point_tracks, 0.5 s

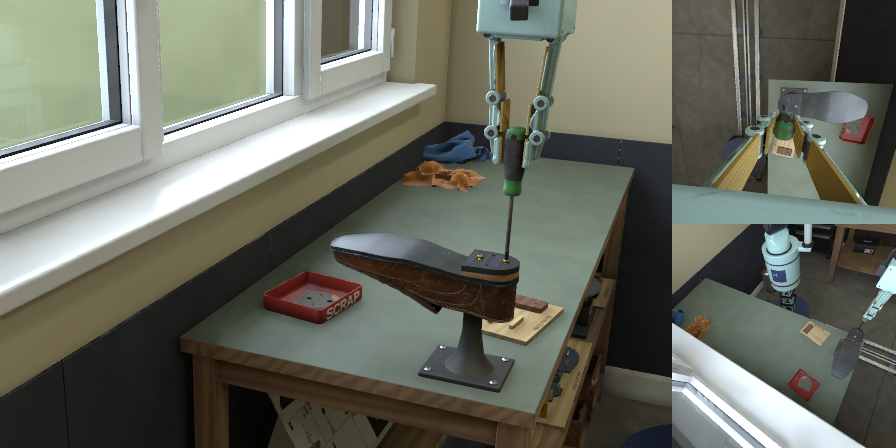R 260 -110 1282, -2 95 32, -88 -17 45, 31. Base. Camera 1429, 2 -95 -31
0: (521.8, 63.7, 1.244)
1: (532.1, 149.4, 1.270)
2: (497.9, 144.9, 1.293)
base: (0.000, 0.000, 0.000)

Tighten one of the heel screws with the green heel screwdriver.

0: (522.5, 59.9, 1.241)
1: (522.0, 144.1, 1.277)
2: (507.9, 143.0, 1.282)
